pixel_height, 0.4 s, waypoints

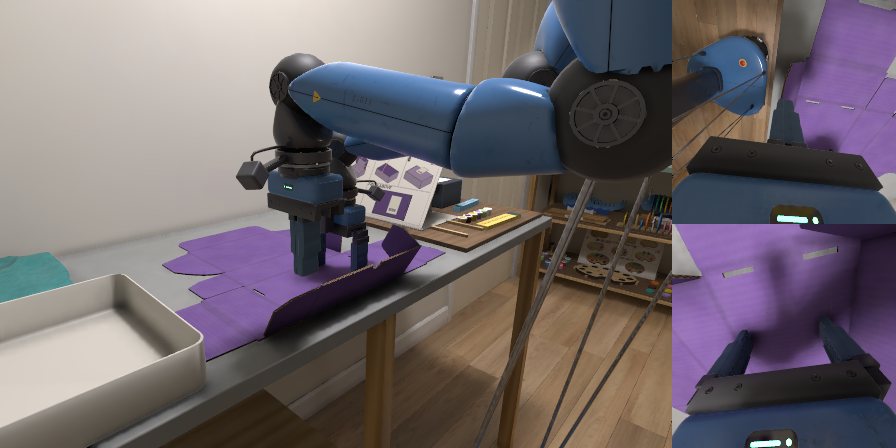R 4 296 727, 0 100 0, 70 0 -71, 94. L -39 206 516, 0 100 0, -70 0 72, 0. Base. Camera 311, 0 28 96, 100 0 0

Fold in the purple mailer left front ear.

R339272004500500499501 L307326036500499501500 B500500500
